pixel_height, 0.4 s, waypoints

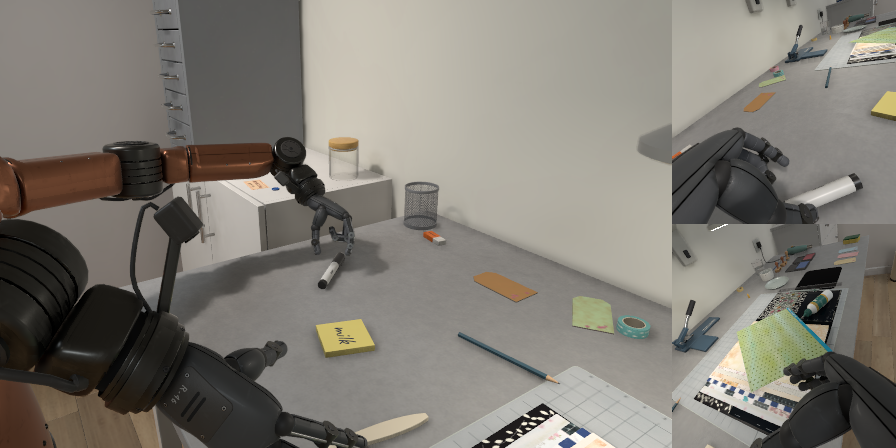R -21 262 315, 54 48 69, 60 36 -72, 81, tips 13 -10 103, 18 89 104, 3 90 105, -11 90 102. L -10 403 908, -5 85 -52, -99 1 12, 30, tips 12 -10 104, 13 -69 106, 5 -36 63, -9 -33 55. Camera 454, 0 36 93, 100 1 0

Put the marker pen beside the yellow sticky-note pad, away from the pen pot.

R311395192 L332251045500508500499t500500500i500501500m500500500r500500500
